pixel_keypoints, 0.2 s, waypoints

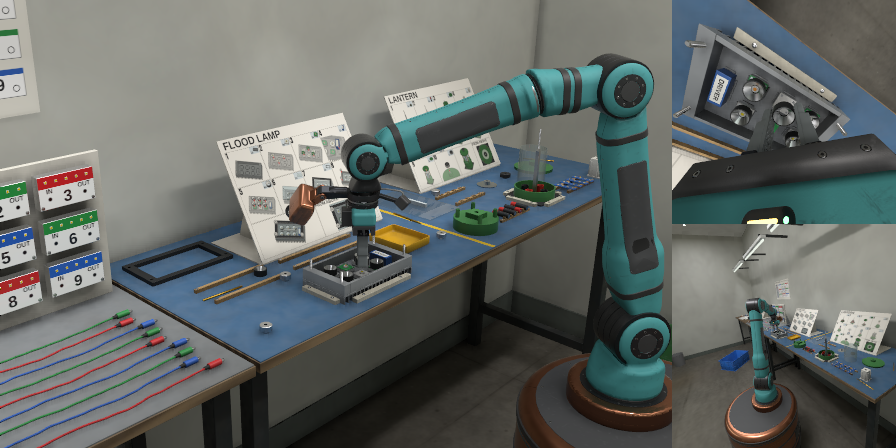R 56 73 1671, 0 93 36, 2 36 -93, 29. Base. Camera 730, 1 -93 -36

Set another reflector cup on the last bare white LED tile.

R526481503524556495526562511 B500500500
